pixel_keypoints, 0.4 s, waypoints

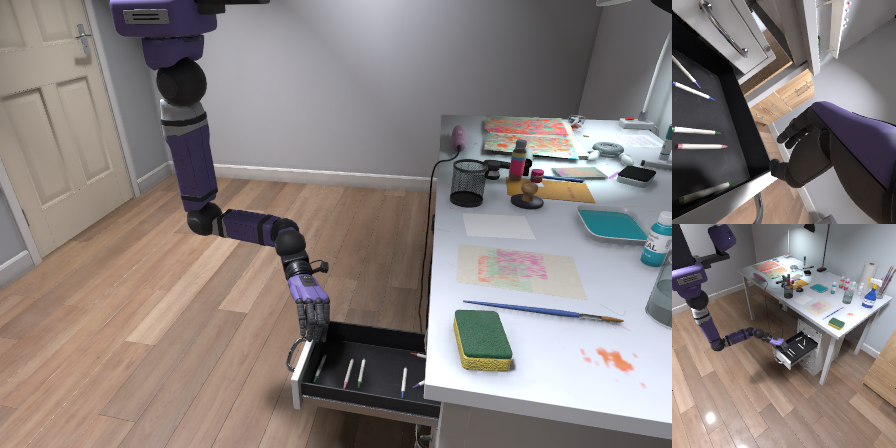R -43 247 980, 1 100 -8, 48 -8 -88, 25, tips 15 27 122, 21 67 123, 4 68 123, -13 68 119, -28 70 108. Base. Camera 803, -2 -88 -47

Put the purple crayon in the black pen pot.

R554610415541679458553697451t500500500i500501500m500500500r500500500l500500500 B500500500
